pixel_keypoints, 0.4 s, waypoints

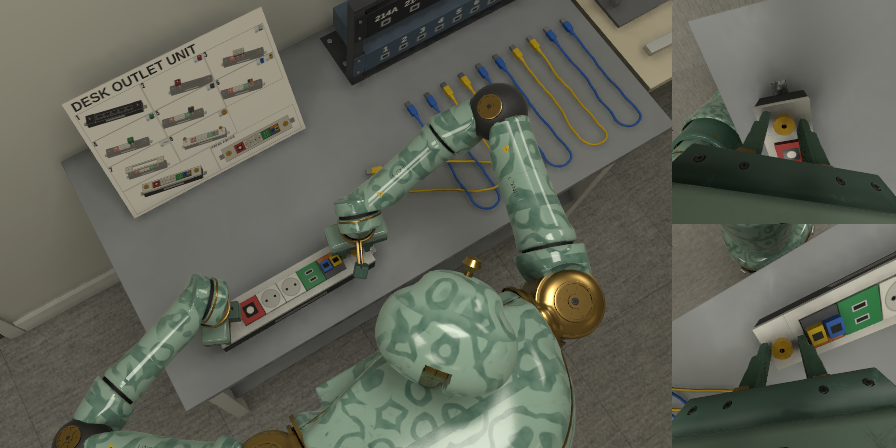R 37 51 1434, -1 34 94, -95 28 -11, 39. L -218 194 1385, 1 33 94, -11 -94 33, 39. Base. Camera 1430, -1 -33 -94

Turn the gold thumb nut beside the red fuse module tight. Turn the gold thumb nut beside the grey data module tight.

R519507500523527501512544499 L377627500383636497392658504 B500500500
